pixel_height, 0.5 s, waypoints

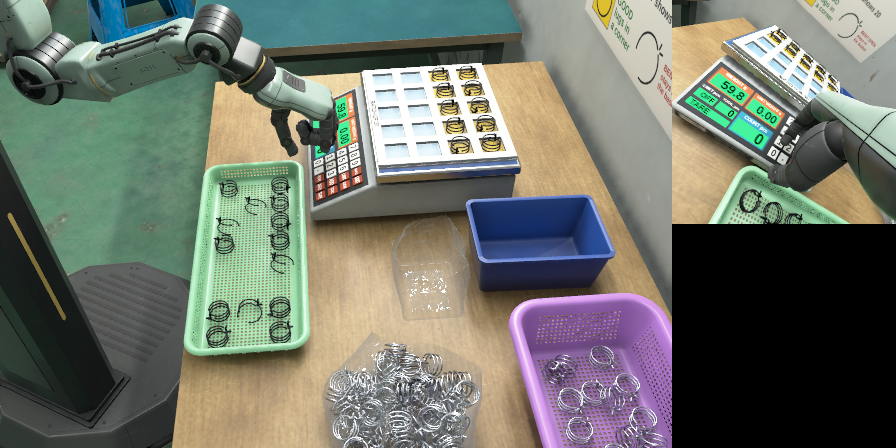R -74 731 916, 0 100 0, 100 0 6, 21, tips 19 28 149, 20 84 150, 8 52 89, -13 49 80. Base. Camera 822, -3 71 70, 100 4 0

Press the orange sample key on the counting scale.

R311150078500500500499t500500500i500499501m500500500r500500499 B500500500
